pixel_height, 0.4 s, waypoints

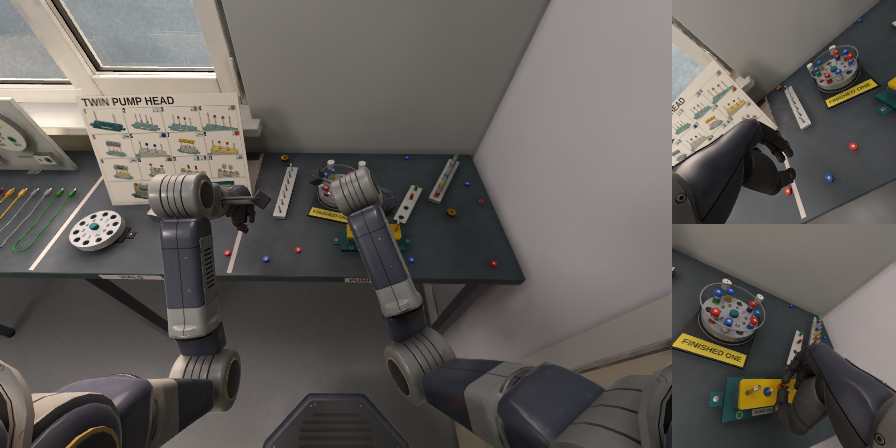R 80 540 432, 0 100 0, 52 0 86, 1, tips 18 34 106, 19 56 108, 7 44 66, -10 41 59, -21 41 53. L -206 502 393, 0 100 -1, 0 -1 -100, 14, tips 15 -32 125, 24 -61 126, 6 -62 126, -10 -40 66, -21 -39 59. Base. Head 0 52. Camera 636, 0 79 61, 100 0 0

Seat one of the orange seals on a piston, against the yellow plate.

R366223082501500501499t500503498i500496498m500500500r500500500l500500500 L245222134500500500499t500500500i500500500m500500500r500500500l500500500 B501500500
